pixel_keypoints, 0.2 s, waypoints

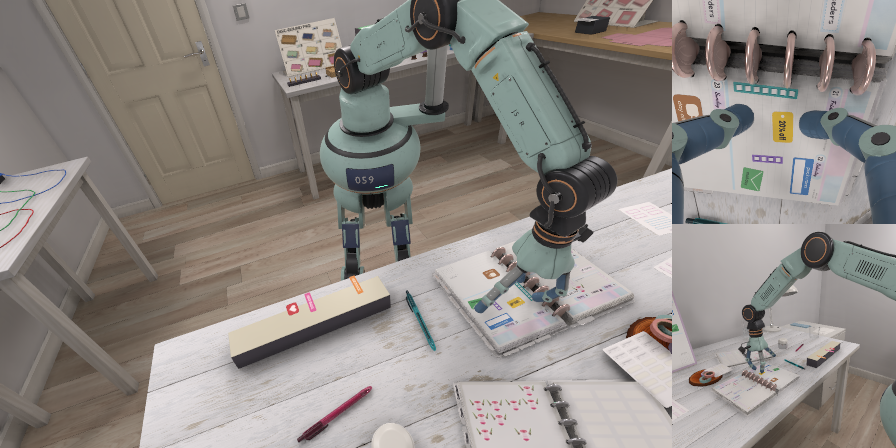R 372 131 644, 10 74 67, -13 68 -73, 95, tips 0 -32 147, 19 10 147, -98 57 127. Base. Camera 1353, -14 -77 -62

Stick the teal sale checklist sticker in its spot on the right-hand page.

R704530503681564497695634494t500500500i500500500m500500500 B500500500
